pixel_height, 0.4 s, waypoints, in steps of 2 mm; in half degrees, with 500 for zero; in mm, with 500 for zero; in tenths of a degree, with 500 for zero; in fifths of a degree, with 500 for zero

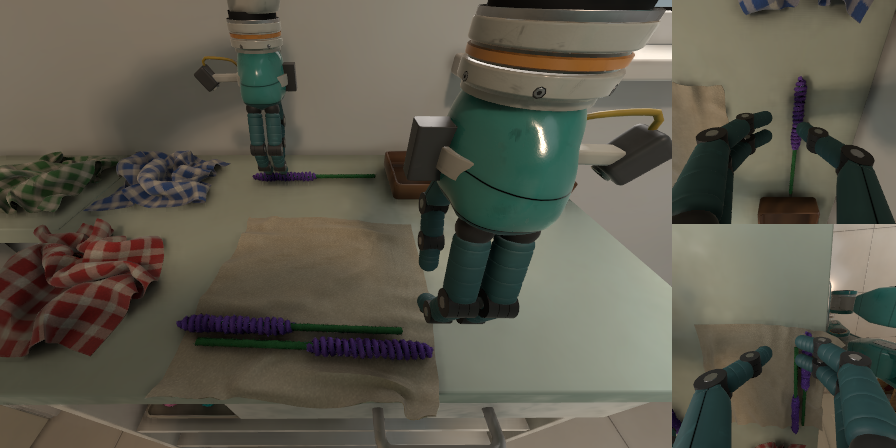R 86 178 130, 0 100 1, -1 1 -100, 25, tips 0 -22 145, 12 20 146, -12 20 146. L -94 193 372, -1 100 3, 0 -3 100, 26, tips 0 23 146, 12 -21 146, -12 -21 146. Base. Head 0 42. Camera 1049, 0 67 74, 100 0 0

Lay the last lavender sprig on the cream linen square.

R435276435500500500501t500500500i500500500m500500500 L281163418502499500499t500500500i500500500m500500500
